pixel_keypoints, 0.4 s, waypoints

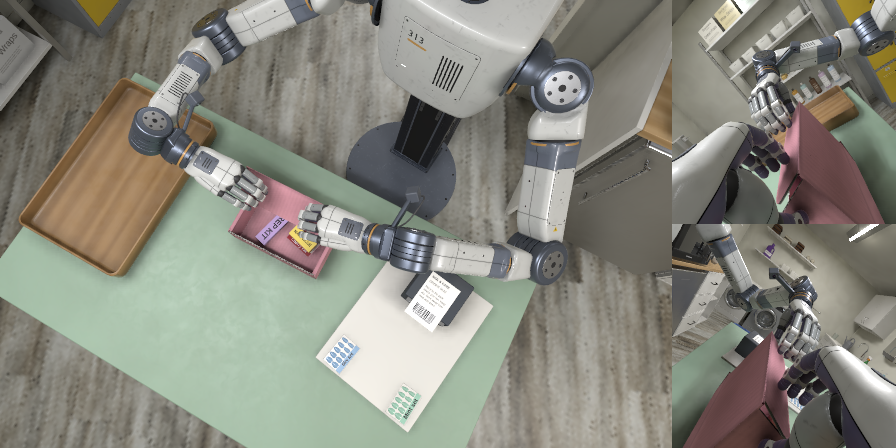R -178 -76 897, 44 40 81, 75 33 -57, 53, tips 15 9 125, 20 78 125, 4 76 125, -13 75 122, -27 77 110. L -29 -6 879, -41 2 91, 84 39 37, 51, tips 15 -13 124, 21 -80 125, 4 -80 125, -12 -79 122, -28 -81 109. Base. Camera 1055, -1 -23 -97

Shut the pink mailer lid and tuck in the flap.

R377399502400433507427452500t500496500i501514500m500512500r500514500l500512499 L506488500503506504466481500t499511500i500489500m500491500r500490500l500493500 B500500500
